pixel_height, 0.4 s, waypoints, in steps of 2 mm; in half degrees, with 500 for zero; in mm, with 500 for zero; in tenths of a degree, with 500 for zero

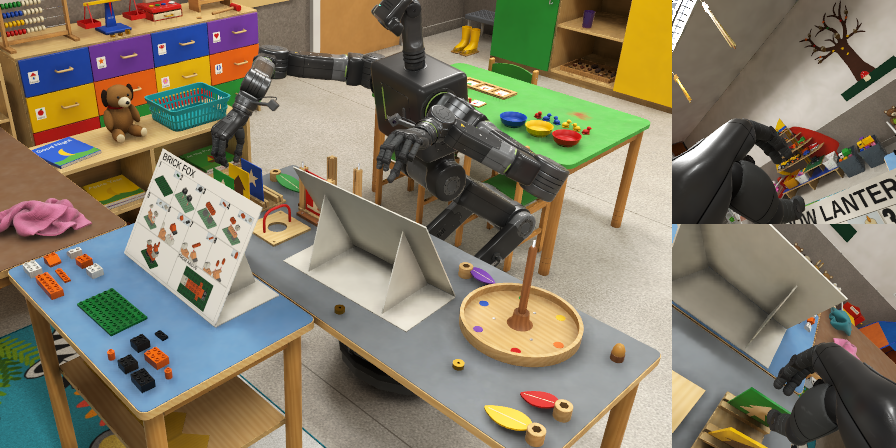R -284 891 1871, -3 100 -2, -73 -3 -69, 24, tips 15 28 124, 23 66 125, 7 66 126, -10 40 66, -21 39 60. L 129 740 1508, -42 64 -65, 35 77 54, 46, tips 15 -16 124, 24 -77 125, 6 -77 125, -10 -41 66, -22 -39 60. Base. Camera 1812, 1 51 86, 100 -2 0

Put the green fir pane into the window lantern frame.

R223160458500500500501t499501500i500500500m500500500r500500500l500500500 L387170536501500500499t499501500i500499500m500499500r500500499l500500500 B500500500
